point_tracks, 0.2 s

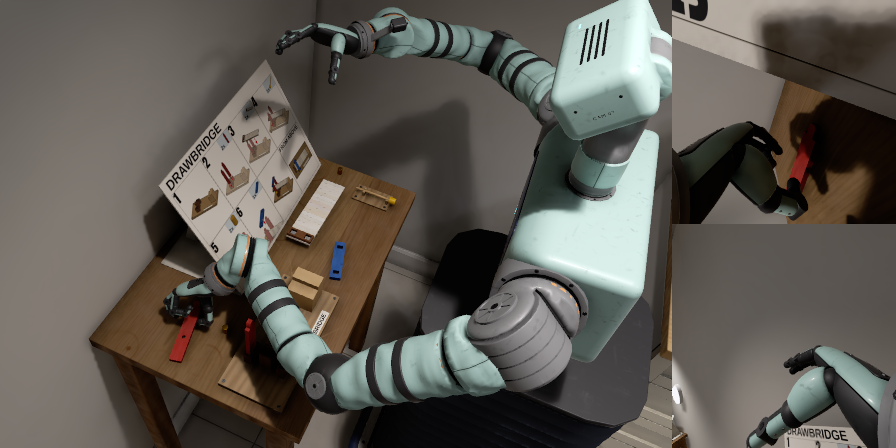R -47 -271 975, -42 79 -45, -84 -52 -13, 81, tips 13 -10 103, 18 89 104, 3 90 105. L -289 191 1128, -22 91 36, 97 25 -6, 23, tips 14 -15 91, 14 -64 91, 5 -37 62. Base. Camera 1842, 8 -63 -78
0: (336.6, 17.0, 1.029)
1: (332.0, 78.3, 0.981)
2: (281.1, 45.0, 0.969)
3: (0.013, -0.010, 0.103)
4: (0.018, 0.089, 0.104)
5: (0.003, 0.090, 0.105)
10: (194.4, 266.8, 1.085)
11: (196.8, 324.2, 1.126)
12: (175.9, 318.4, 1.129)
13: (0.014, -0.015, 0.091)
14: (0.014, -0.064, 0.091)
15: (0.005, -0.037, 0.062)
base: (0.000, 0.000, 0.000)

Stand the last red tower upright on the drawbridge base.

0: (336.6, 16.9, 1.029)
1: (332.1, 78.3, 0.981)
2: (281.1, 44.9, 0.968)
10: (191.5, 268.6, 1.090)
11: (197.2, 325.7, 1.132)
12: (176.0, 321.2, 1.134)
